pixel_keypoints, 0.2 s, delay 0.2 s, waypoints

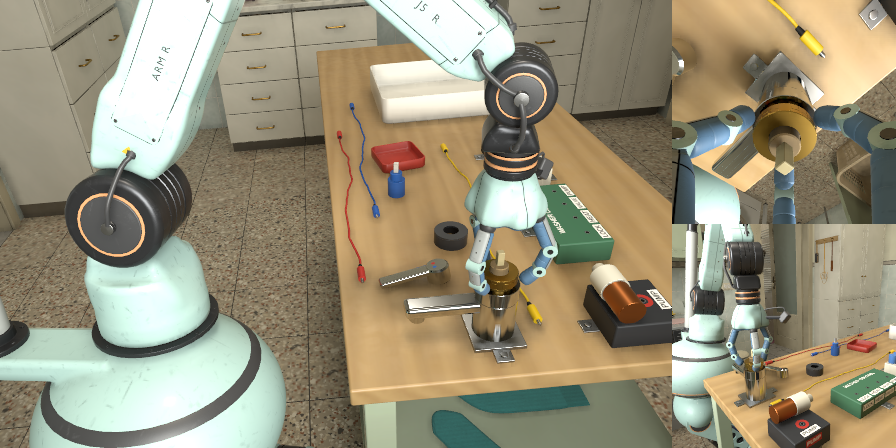R 212 62 723, 7 84 54, 27 50 -82, 54, tips 0 -35 147, 30 18 147, -30 18 147. Base. Camera 562, -7 -84 -54

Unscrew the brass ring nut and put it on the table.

R669449500658546494661591505t500506500i496497500m504497500 B499500500
